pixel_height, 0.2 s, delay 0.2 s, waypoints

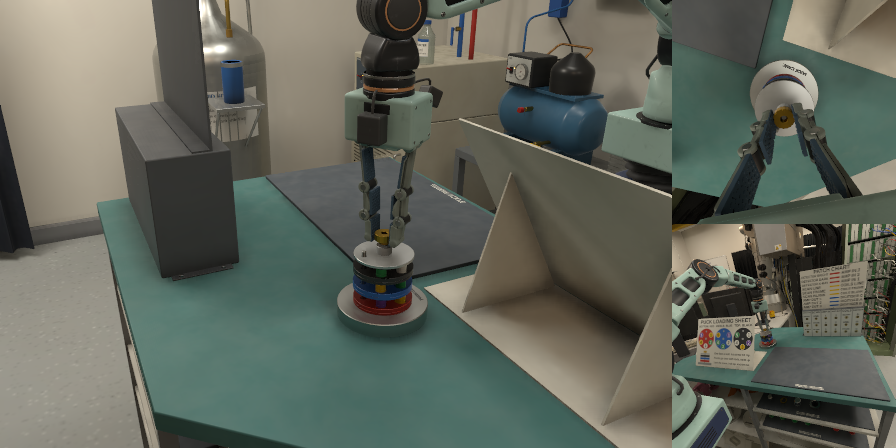R 64 333 733, 0 100 1, 85 0 -53, 24. Base. Camera 470, 0 41 91, 100 0 0

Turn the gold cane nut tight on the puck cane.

R384225140500499501512 B500500500
